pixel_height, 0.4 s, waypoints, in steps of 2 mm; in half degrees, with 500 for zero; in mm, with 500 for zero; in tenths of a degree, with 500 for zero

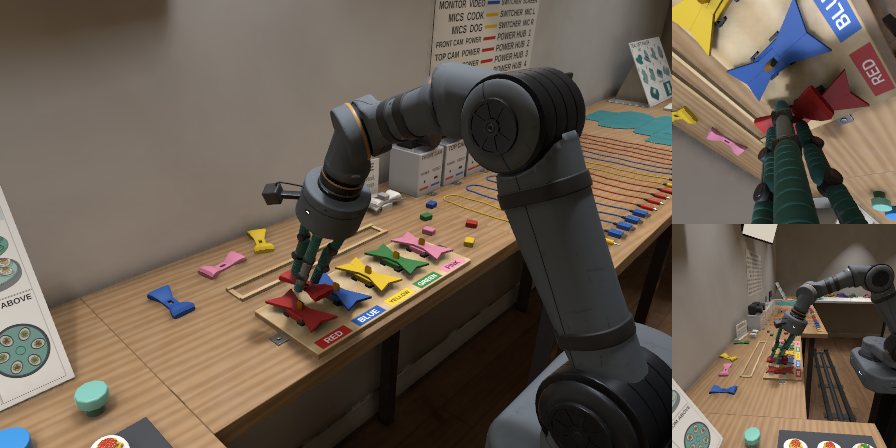R -51 451 756, -28 92 28, 65 40 -65, 26. Base. Camera 1383, 0 43 91, 100 0 0

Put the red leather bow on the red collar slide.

R298287463499500499495 B500500500
